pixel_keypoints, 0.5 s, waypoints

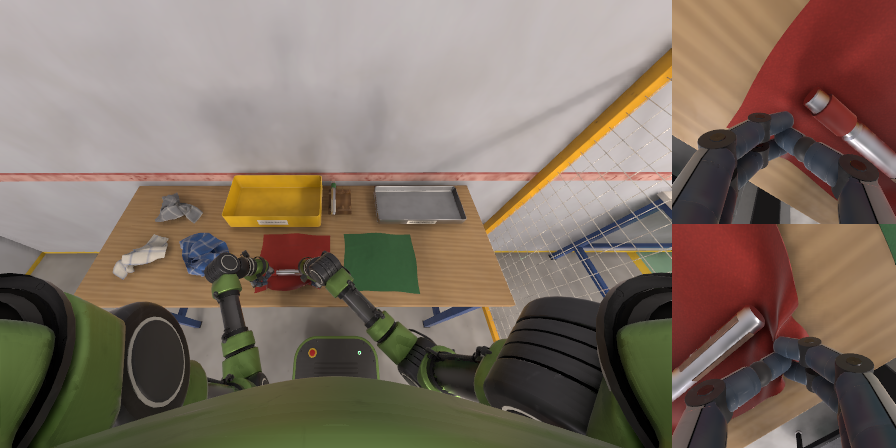R -85 218 865, 2 53 85, 83 46 -31, 0, tips 0 -3 141, 12 1 143, -12 5 144. L -278 217 867, -1 54 84, 82 -48 32, 0, tips 0 1 141, 12 -1 145, -12 -1 145. Base. Head 0 58. Camera 882, 0 -53 -85

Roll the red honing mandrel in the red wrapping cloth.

Rt500519488i500486492m500482491 L419567497432580500423587495t500516503i500485502m500485502 B500500500 E497499
